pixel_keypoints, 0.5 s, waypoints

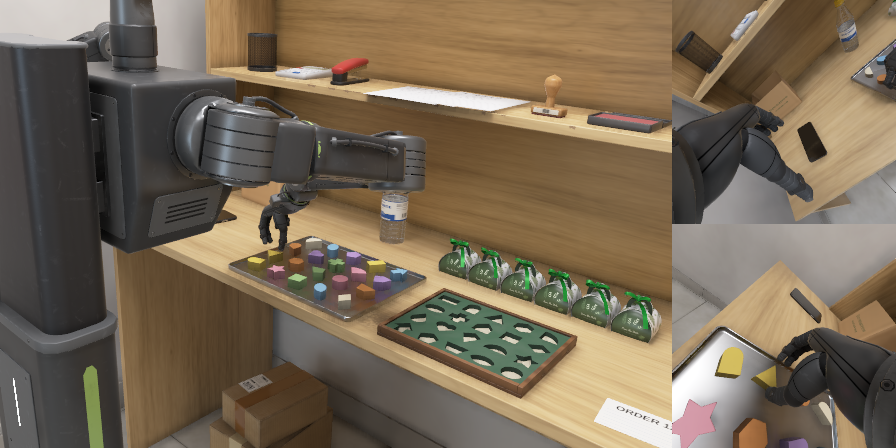R -137 40 1389, -5 95 32, -65 -27 71, 38, tips 13 14 104, 20 65 106, 5 65 105, -8 34 56, -18 33 50. L -404 -234 1428, -5 94 33, -66 22 -72, 81, tips 13 10 103, 18 -89 104, 3 -90 105, -11 -90 102, -24 -88 86. Base. Camera 552, 5 -94 -33

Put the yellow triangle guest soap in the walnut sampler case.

R438456503445539505430528502t500503500i500497500m500497500r500500500l501500500 L321266499304350499342343499 B500501500
